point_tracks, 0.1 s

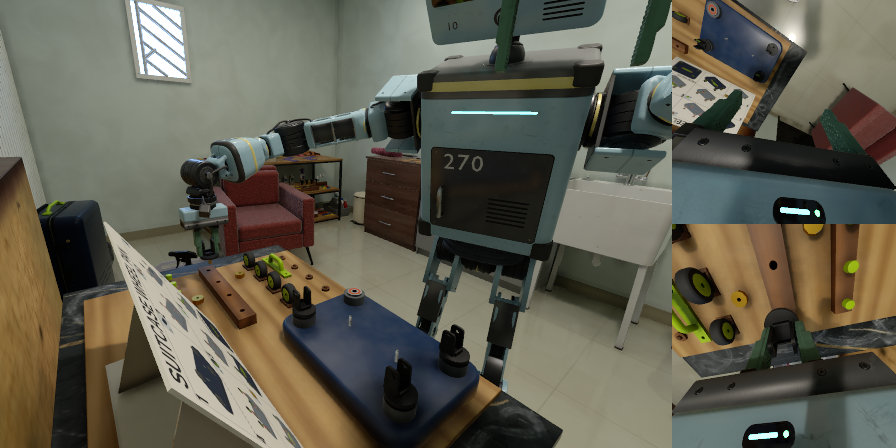R -350 71 852, -3 95 31, -79 17 -59, 31. L 244 -178 331, -3 95 31, 83 20 -52, 110. Base. Camera 439, 3 -95 -31
0: (202.3, 206.5, 0.815)
1: (216.3, 246.9, 0.867)
2: (196.9, 251.0, 0.837)
10: (597.3, -86.6, 0.294)
11: (647.4, 49.6, 0.297)
12: (497.1, 60.1, 0.365)
base: (0.000, 0.000, 0.000)

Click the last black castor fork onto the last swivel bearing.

0: (210.7, 191.9, 0.786)
1: (219.1, 235.7, 0.829)
2: (210.9, 237.3, 0.817)
10: (597.9, -86.6, 0.294)
11: (647.9, 49.7, 0.297)
12: (497.6, 60.2, 0.365)
